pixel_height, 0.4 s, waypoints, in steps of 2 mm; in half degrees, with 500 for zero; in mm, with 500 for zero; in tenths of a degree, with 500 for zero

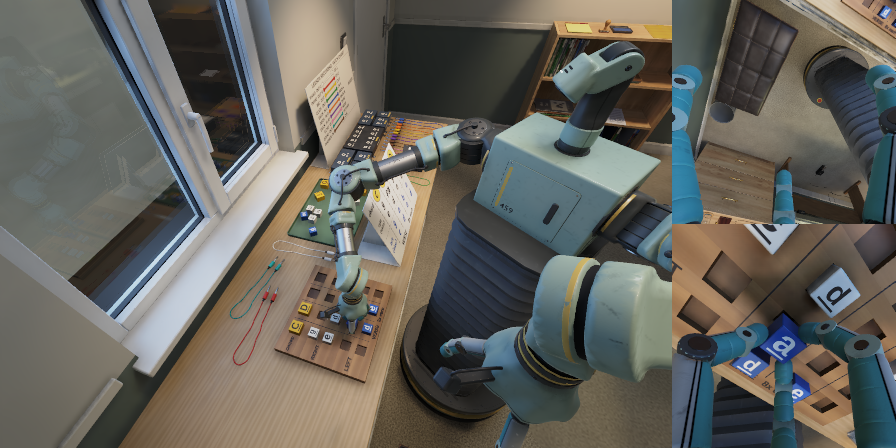R 0 963 476, 0 100 0, 8 0 100, 32, tips 0 -24 146, 21 11 147, -21 12 146. L 183 468 116, 0 100 0, -59 0 81, 142, tips 0 82 147, 71 -41 147, -71 -41 147. Base. Camera 1820, -4 73 68, 100 6 0

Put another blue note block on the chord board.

R352321424499501498486t500503499i496498498m505497498 L497400676 B500500500
